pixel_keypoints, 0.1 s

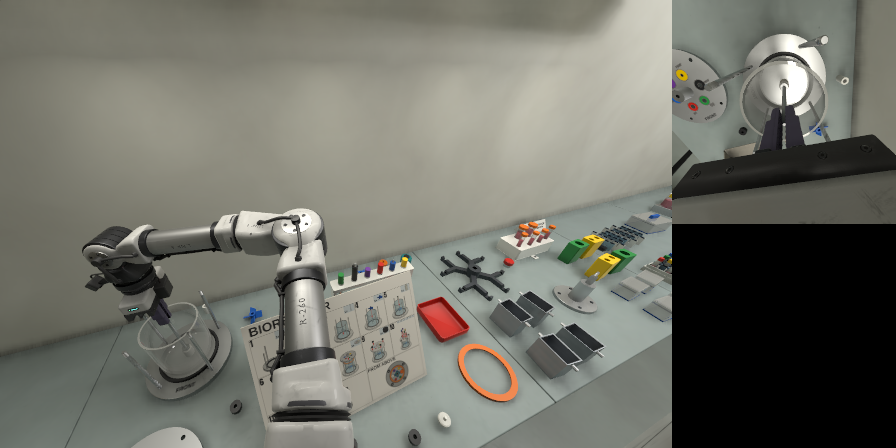R -425 231 554, 0 83 55, -32 -53 79, 6. Base. Camera 695, 0 -83 -56

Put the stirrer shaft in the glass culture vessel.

R305588500326649487331627512 B500500500
